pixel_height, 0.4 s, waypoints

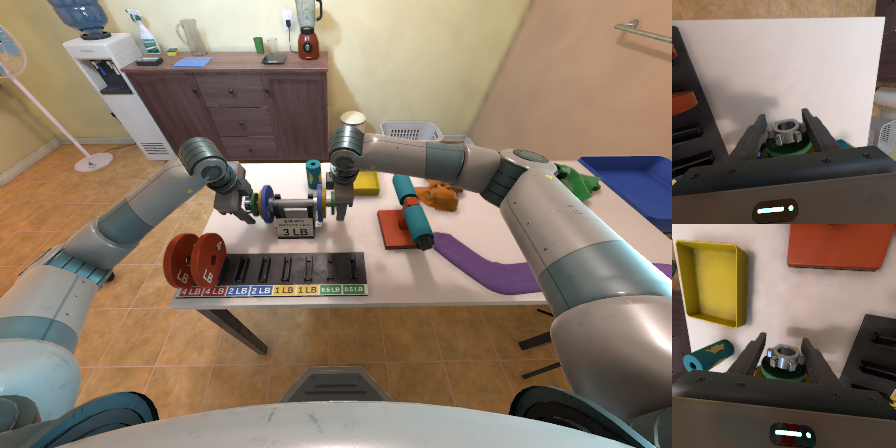R 14 512 495, -4 96 28, 1 28 -96, 66. L -264 513 482, 3 94 35, -2 -35 94, 66. Base. Camera 578, 0 77 64, 100 0 0

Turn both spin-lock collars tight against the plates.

R339208067500500500499 L251204073500500500498 B500500500
